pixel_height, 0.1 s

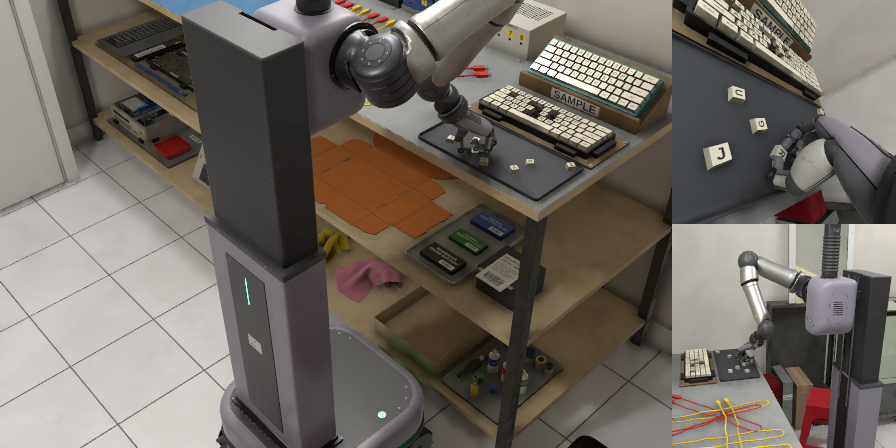R 257 971 1438, 0 100 0, 100 0 -4, 6, tips 14 26 90, 15 52 92, 5 37 62, -8 34 56. Base. Camera 976, -3 62 78, 100 4 0

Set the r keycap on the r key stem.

R474153005500500500496t501503498i501495497m500500497r500500497 B500500500
